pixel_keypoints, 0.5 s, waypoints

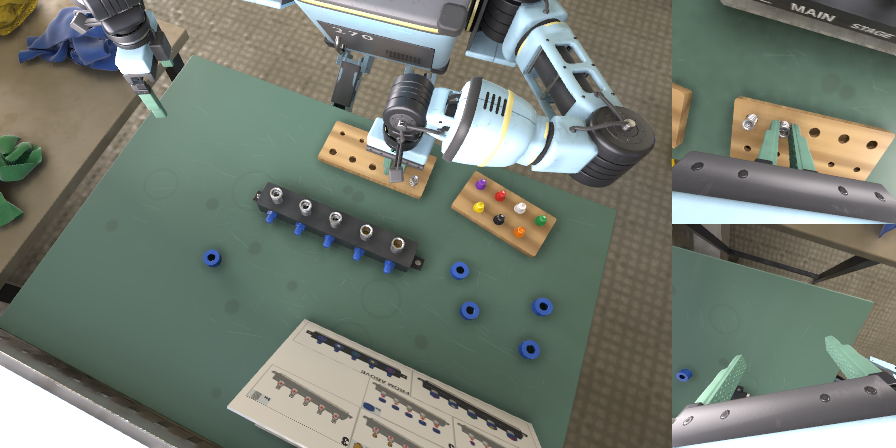R -328 -263 792, 2 37 93, -5 -93 37, 110. L 117 -108 844, 2 37 93, -91 -37 16, 14. Base. Camera 1628, -1 -37 -93

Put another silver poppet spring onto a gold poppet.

R298218500 L564363438549412446562420447 B500500500
